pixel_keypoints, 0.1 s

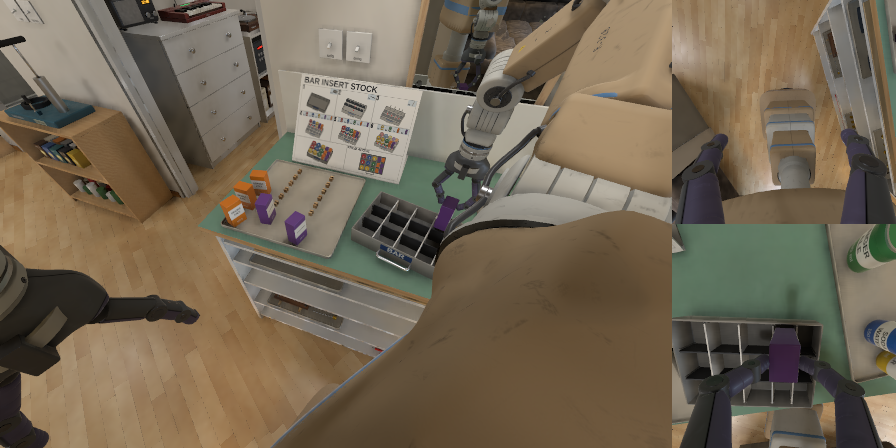R 298 -56 688, 0 66 75, 84 40 -36, 29, tips 0 -23 146, 0 23 146. L -219 148 269, 0 67 74, 64 -57 51, 126, tips 0 75 146, 0 -74 147. Base. Head -50 48. Camera 609, 0 -67 -75

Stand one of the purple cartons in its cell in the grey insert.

R629415512606467507618475515t500508497i500488496 L177648499 B500500500
